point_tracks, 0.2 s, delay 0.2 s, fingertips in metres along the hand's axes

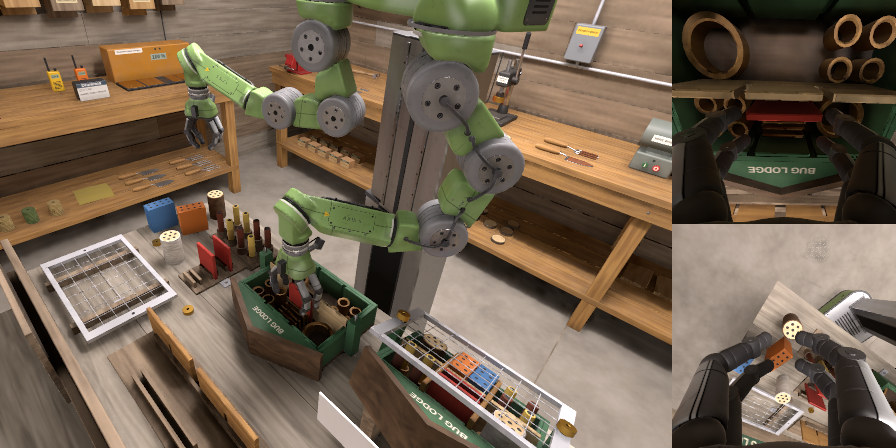R -423 -263 1226, -6 82 57, 99 13 -7, 25, tips 18 -21 146, 18 21 147, -18 21 147, -18 -20 147. L -101 177 931, -7 82 57, 73 43 -53, 94, tips 18 54 146, 18 -56 146, -18 -49 146, -18 48 146. Base. Camera 1581, 7 -82 -57
0: (199.8, 105.5, 1.157)
1: (198.4, 141.5, 1.228)
2: (211.8, 143.0, 1.224)
3 thumb: (0.018, -0.021, 0.146)
4 index: (0.018, 0.021, 0.147)
5 middle: (-0.018, 0.021, 0.147)
6 ring: (-0.018, -0.020, 0.147)
10: (294.6, 257.6, 0.862)
11: (310.2, 307.6, 0.900)
12: (279.2, 282.9, 0.961)
13 thumb: (0.018, 0.054, 0.146)
14 index: (0.018, -0.056, 0.146)
15 middle: (-0.018, -0.049, 0.146)
16 ring: (-0.018, 0.048, 0.146)
base: (0.000, 0.000, 0.000)

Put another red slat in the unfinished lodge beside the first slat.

0: (199.8, 105.5, 1.157)
1: (198.3, 141.5, 1.227)
2: (211.8, 143.0, 1.224)
6 ring: (-0.018, -0.021, 0.147)
10: (294.8, 254.0, 0.856)
11: (309.3, 303.5, 0.897)
12: (280.3, 280.6, 0.953)
13 thumb: (0.018, 0.051, 0.146)
14 index: (0.018, -0.051, 0.146)
15 middle: (-0.018, -0.050, 0.146)
16 ring: (-0.018, 0.050, 0.146)
